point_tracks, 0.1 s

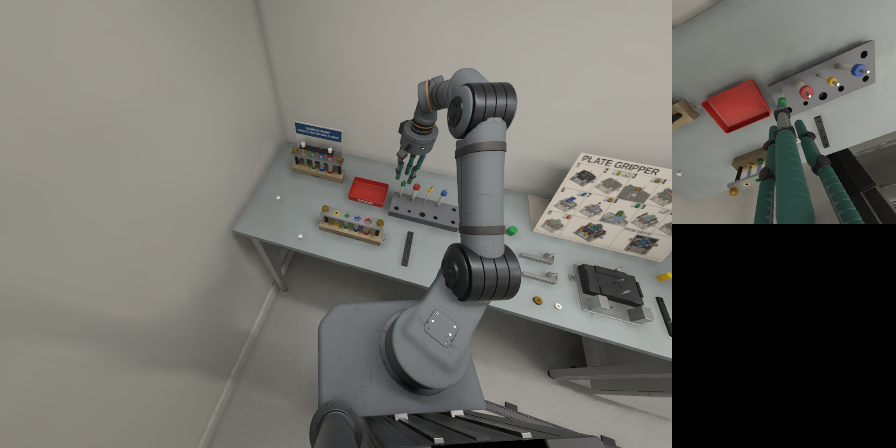R 247 -172 894, -1 54 84, 100 -3 2, 34. Camera 825, 0 -54 -84
0: (413.2, 148.4, 0.793)
1: (396.7, 175.1, 0.894)
2: (411.8, 174.8, 0.895)

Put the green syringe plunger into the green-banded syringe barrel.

0: (414.2, 147.4, 0.802)
1: (398.0, 174.8, 0.900)
2: (412.2, 172.6, 0.906)
